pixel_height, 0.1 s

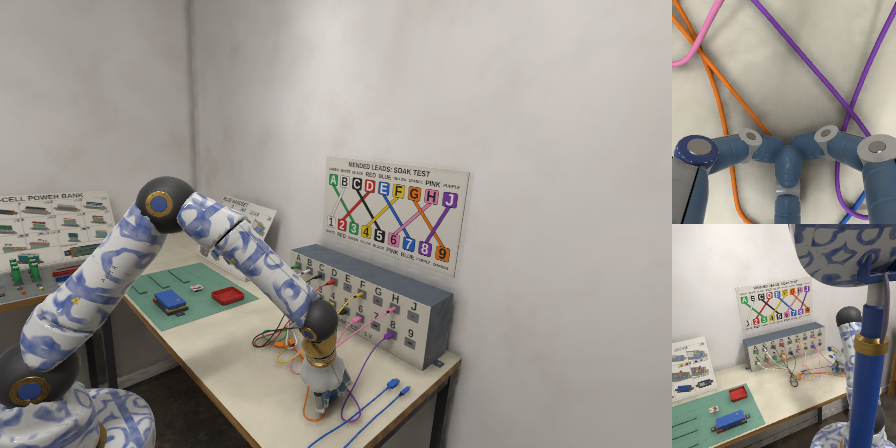R 8 556 654, 9 94 33, 75 15 -64, 2, tips 0 -8 135, 11 8 136, 5 1 126. Base. Camera 561, 1 24 97, 100 -6 0

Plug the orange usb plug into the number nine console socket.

R324398003500500500498t500511492i487491489m501496500 B500500500
